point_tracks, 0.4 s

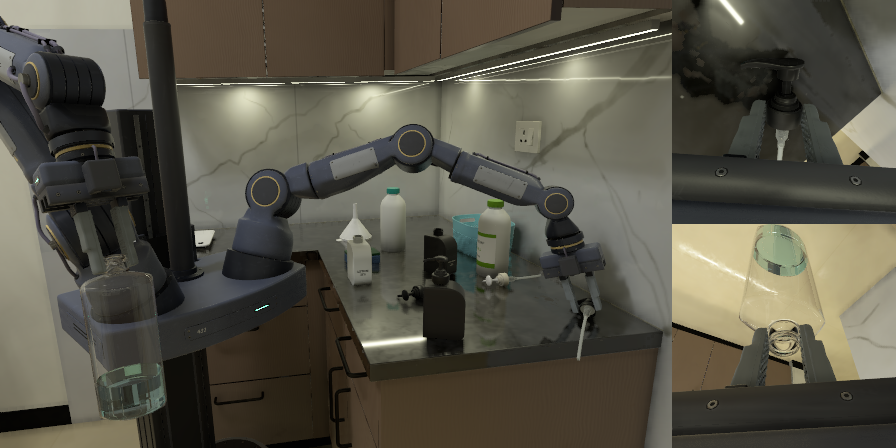R -268 44 541, 28 96 -3, 69 -18 71, 26. L 517 168 927, 31 95 1, 76 -24 -60, 31. Base. Camera 411, -3 -97 -22
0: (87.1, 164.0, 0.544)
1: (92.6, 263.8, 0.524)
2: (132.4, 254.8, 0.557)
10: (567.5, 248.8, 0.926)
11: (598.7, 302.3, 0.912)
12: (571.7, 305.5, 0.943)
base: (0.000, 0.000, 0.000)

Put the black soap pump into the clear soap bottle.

0: (86.7, 163.7, 0.544)
1: (104.1, 260.8, 0.533)
2: (121.5, 256.9, 0.548)
10: (568.1, 244.3, 0.923)
11: (590.9, 299.0, 0.919)
12: (580.2, 300.3, 0.931)
